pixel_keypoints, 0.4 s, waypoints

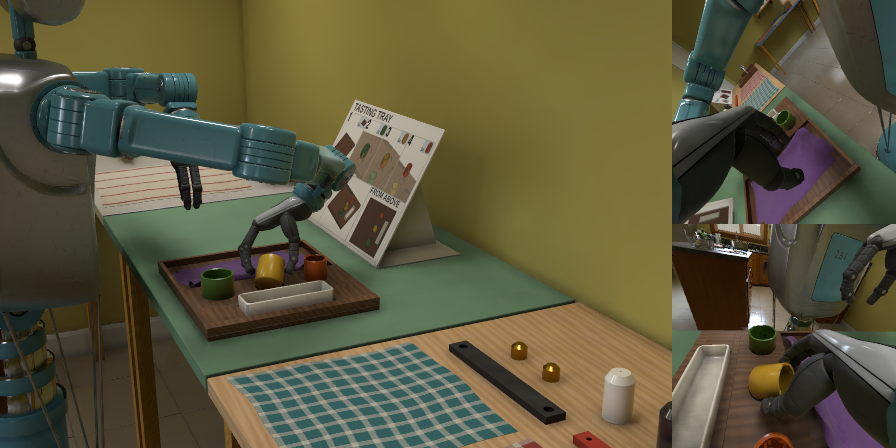R -121 78 1606, -5 97 -24, -99 -2 13, 58, tips 15 10 125, 21 84 126, 4 83 126. L -285 -49 1688, 3 96 29, -35 -26 90, 43, tips 15 -18 124, 21 -76 125, 4 -76 125. Base. Camera 1400, -2 -96 -30

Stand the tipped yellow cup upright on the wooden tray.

R438468500451563501416561499t500506500i500492500m500492500 L346369500349455502355468499t500500500i500500500m500500499 B500500500
